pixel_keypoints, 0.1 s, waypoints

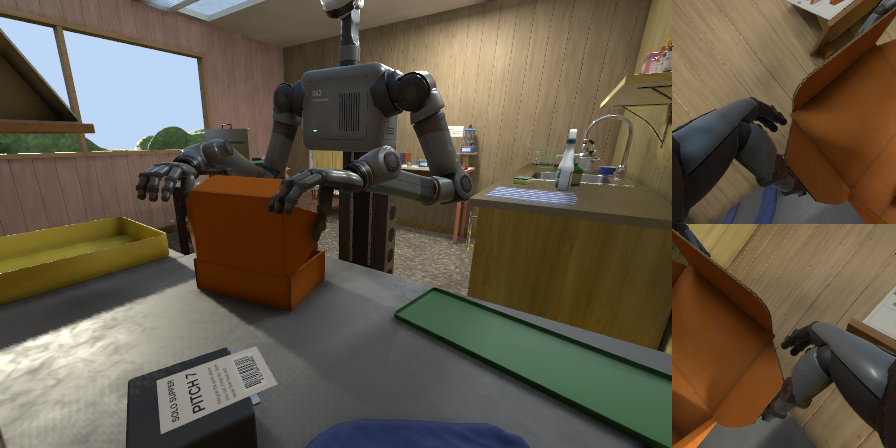R -349 -37 651, 2 92 -39, 4 -39 -92, 90, tips 15 -8 123, 28 99 125, 6 99 125, -17 99 121. L -68 -8 546, -47 86 -21, 57 47 68, 89, tips 16 7 123, 28 -99 125, 6 -99 125, -17 -99 121. Base. Camera 339, 1 -96 -27

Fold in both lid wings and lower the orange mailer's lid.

R348401501349486498327455507t505504502i500500500m500500500r500500500 L493409507479510504441469510t504497501i500500500m500500500r500500500 B500500500
